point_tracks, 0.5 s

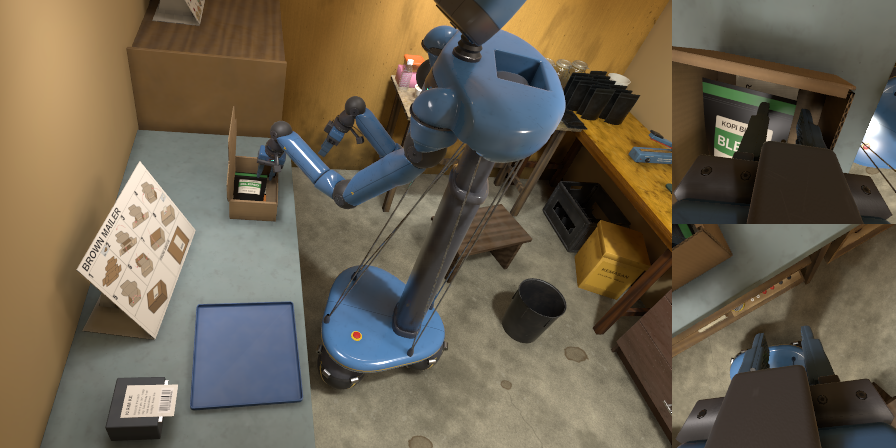R -45 -287 1822, -51 57 64, 20 -65 73, 40. L -267 -185 1776, -36 57 74, 93 21 29, 35. Base. Camera 1983, 16 -71 -69
0: (339.3, 126.5, 1.745)
1: (321.5, 152.6, 1.800)
2: (324.8, 144.2, 1.844)
10: (272.3, 151.7, 1.688)
11: (271.1, 175.3, 1.784)
12: (256.8, 171.8, 1.768)
base: (0.000, 0.000, 0.000)

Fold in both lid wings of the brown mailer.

0: (339.3, 126.5, 1.745)
1: (321.5, 152.6, 1.800)
2: (324.9, 144.2, 1.844)
10: (271.0, 151.4, 1.686)
11: (271.4, 175.1, 1.783)
12: (257.0, 172.1, 1.769)
